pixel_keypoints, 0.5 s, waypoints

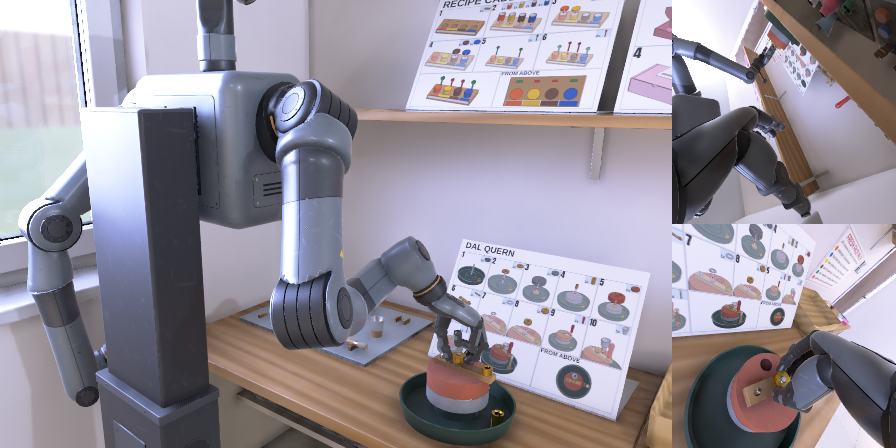R 237 252 1057, 0 97 24, 100 2 -8, 18, tips 17 30 123, 25 66 125, 6 64 124, -13 40 61. L -374 220 1261, 33 -51 79, -89 12 45, 96, tips 17 13 122, 29 -106 123, 6 -107 125, -18 -107 121. Base. Camera 614, 0 -97 -23

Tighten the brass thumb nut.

R625605500615689505626694494t502515495i499492498m500495497r500501496 L308695499320642499358639499i500500500m500500500 B500500500
